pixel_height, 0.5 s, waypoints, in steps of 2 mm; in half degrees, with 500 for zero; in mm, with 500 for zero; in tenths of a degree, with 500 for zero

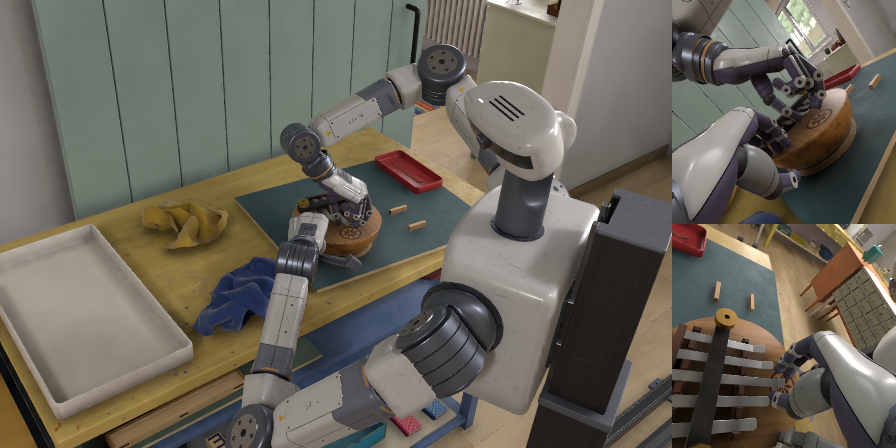R 58 845 1269, 0 100 0, 100 0 4, 21, tips 15 29 125, 23 65 125, 6 65 125, -10 40 65, -22 39 59. L -3 870 1212, 7 81 59, -10 59 -80, 30, tips 15 -24 124, 21 -69 125, 4 -69 125, -12 -70 122, -27 -72 109. Base. Camera 1748, 2 56 83, 100 -4 0

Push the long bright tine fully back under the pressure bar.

R346211461500500500499t500500500i500500500m500500500r500500501l500500500 L317246435498500499485t500500499i500500501m500509498r500500500l500500500 B500499500
